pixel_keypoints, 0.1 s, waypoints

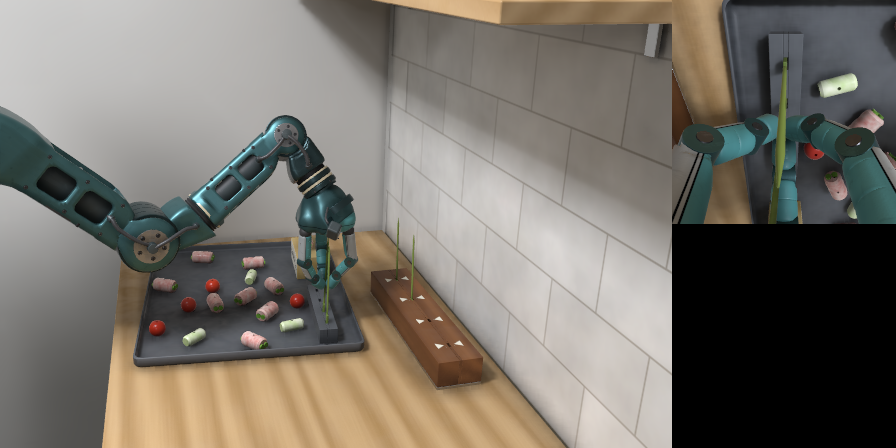R -19 91 1185, -2 94 35, -93 -14 33, 3, tips 0 -11 152, 7 4 152, -9 5 152. Base. Camera 587, 1 -94 -35

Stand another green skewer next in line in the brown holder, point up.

R487479499497583498478578501t500496500i506503500m495503500 B500500500
